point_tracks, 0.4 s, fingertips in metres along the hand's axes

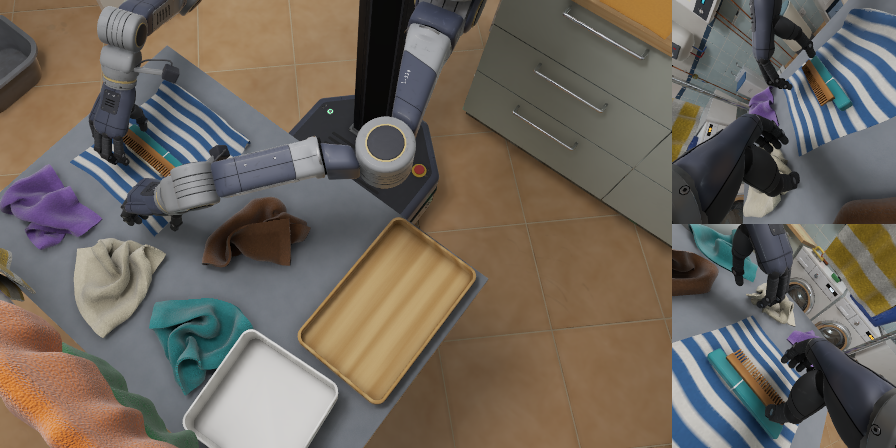R -413 -164 1175, -3 38 93, -38 85 -36, 68, tips 15 5 124, 21 88 125, 4 88 125, -13 89 122, -27 90 109. L -335 -12 1107, -12 53 84, 87 47 -18, 45, tips 15 -17 124, 21 -77 125, 4 -77 125, -12 -78 122, -28 -80 110. Base. Camera 1099, 0 -37 -93
0: (112.2, 108.8, 1.064)
1: (142.5, 124.9, 1.191)
2: (120.5, 159.5, 1.159)
3 thumb: (0.015, 0.005, 0.124)
4 index: (0.021, 0.088, 0.125)
5 middle: (0.004, 0.088, 0.125)
6 ring: (-0.013, 0.089, 0.122)
7 little: (-0.027, 0.090, 0.109)
10: (150.5, 179.2, 1.007)
11: (173.8, 224.7, 1.102)
12: (146.1, 208.8, 1.113)
13 thumb: (0.015, -0.017, 0.124)
14 index: (0.021, -0.077, 0.125)
15 middle: (0.004, -0.077, 0.125)
16 ring: (-0.012, -0.078, 0.122)
17 little: (-0.028, -0.080, 0.110)
base: (0.000, 0.000, 0.000)

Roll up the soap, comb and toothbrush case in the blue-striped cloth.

0: (108.8, 108.9, 1.064)
1: (136.7, 126.8, 1.189)
2: (119.3, 157.9, 1.161)
3 thumb: (0.015, 0.013, 0.124)
4 index: (0.021, 0.080, 0.125)
5 middle: (0.004, 0.080, 0.125)
6 ring: (-0.013, 0.081, 0.122)
7 little: (-0.027, 0.083, 0.109)
10: (149.1, 178.1, 1.007)
11: (172.5, 223.8, 1.102)
12: (144.9, 207.6, 1.114)
13 thumb: (0.015, -0.016, 0.124)
16 ring: (-0.013, -0.078, 0.122)
